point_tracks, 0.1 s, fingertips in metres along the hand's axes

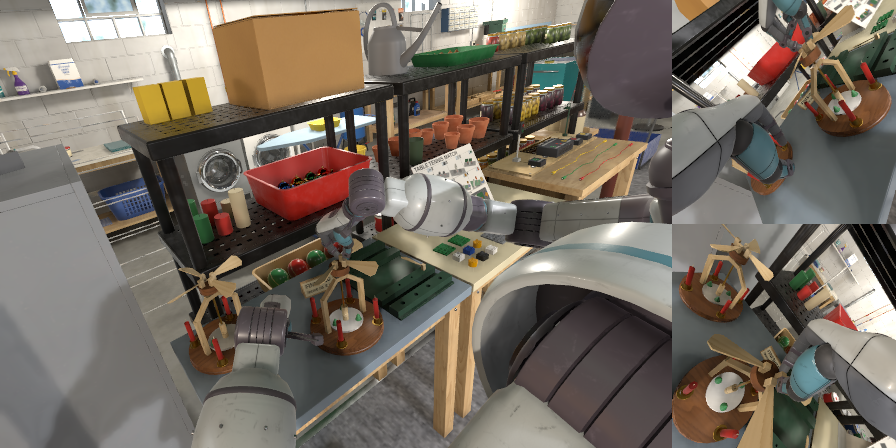R 14 82 1005, 23 75 63, -80 -23 56, 1, tips 21 44 153, 24 73 155, 8 56 78. L -136 269 869, -8 73 68, 9 68 -72, 16, tips 21 -33 153, 23 -84 155, 9 -54 93. Base. Camera 1546, -11 -88 -46
0: (330.0, 220.1, 0.930)
1: (343.2, 253.6, 0.999)
2: (337.2, 251.6, 1.011)
3 thumb: (0.021, 0.044, 0.153)
4 index: (0.024, 0.073, 0.155)
5 middle: (0.008, 0.056, 0.078)
10: (277.1, 306.5, 0.788)
11: (278.2, 342.1, 0.856)
12: (278.6, 328.6, 0.882)
13 thumb: (0.021, -0.033, 0.153)
14 index: (0.023, -0.084, 0.155)
15 middle: (0.009, -0.054, 0.093)
base: (0.000, 0.000, 0.000)

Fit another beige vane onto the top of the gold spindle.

0: (329.7, 220.2, 0.930)
1: (343.4, 253.6, 1.000)
2: (337.1, 251.5, 1.012)
3 thumb: (0.021, 0.043, 0.153)
4 index: (0.024, 0.074, 0.155)
10: (277.1, 306.4, 0.788)
11: (278.2, 342.0, 0.856)
12: (278.6, 328.5, 0.882)
13 thumb: (0.022, -0.033, 0.153)
